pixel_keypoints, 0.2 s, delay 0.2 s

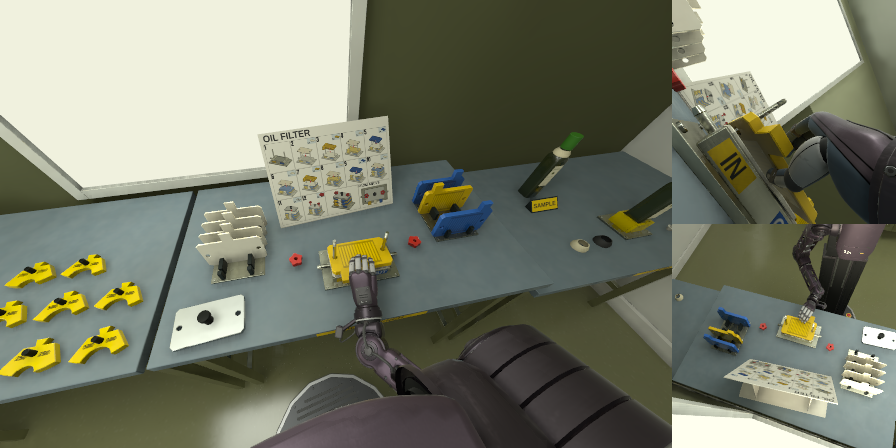R 58 111 604, 9 -44 89, -25 -88 -41, 25, tips 13 20 104, 17 58 106, 3 57 105, -10 57 102, -23 58 91. Base. Head -20 50. Camera 601, 0 -64 -77

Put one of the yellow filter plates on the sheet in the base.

R521616490523573489520557493t498501500i500500500m500500500r500500500l500501500 B500500500
